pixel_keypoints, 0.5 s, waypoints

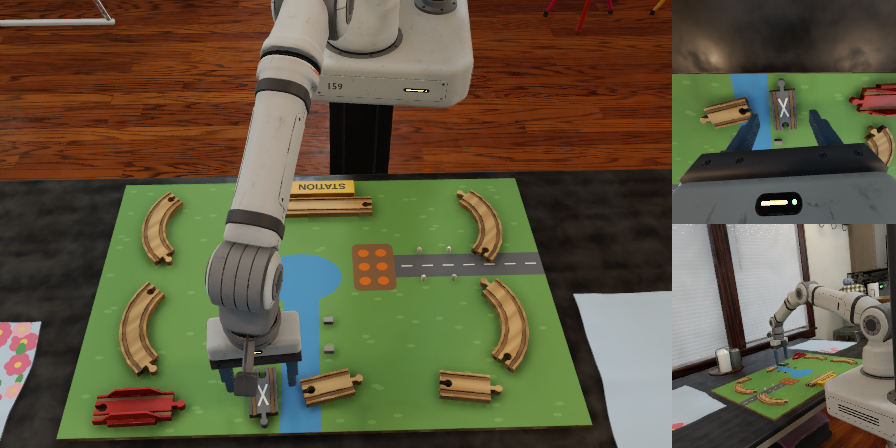R -100 207 865, -1 67 74, -99 8 -8, 71. Camera 828, 0 -68 -74

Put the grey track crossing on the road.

R419673523451740519401747522
